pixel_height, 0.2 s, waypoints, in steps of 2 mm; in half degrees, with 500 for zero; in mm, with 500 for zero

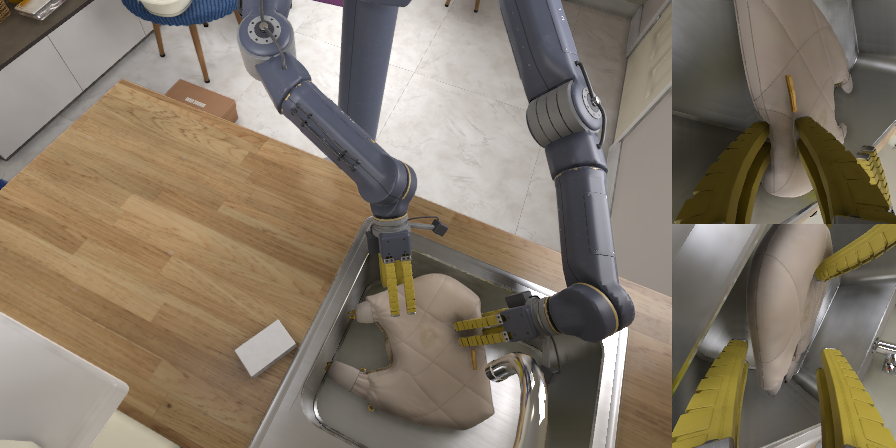R 149 776 281, 16 77 -62, 3 -63 -77, 86. L 288 803 223, -58 81 7, -77 -51 -38, 29. Camera 1656, 3 87 50, 100 -3 0

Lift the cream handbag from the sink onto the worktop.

R397304432500502499499 L468330428500500500492
